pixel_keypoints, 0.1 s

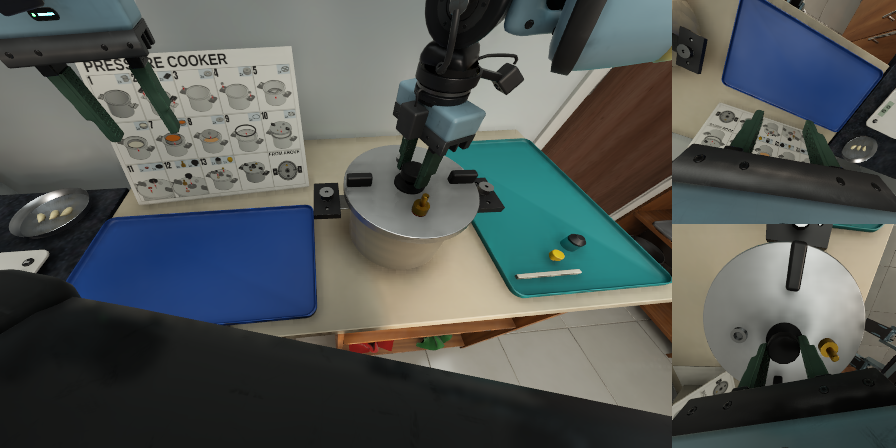R 129 -88 375, 0 59 81, 40 74 -54, 40. L -241 -123 279, 0 60 80, -96 23 -18, 56. Base. Camera 421, 0 -60 -80

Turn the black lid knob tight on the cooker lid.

R603307500565401508590441491 L206146499 B500500500
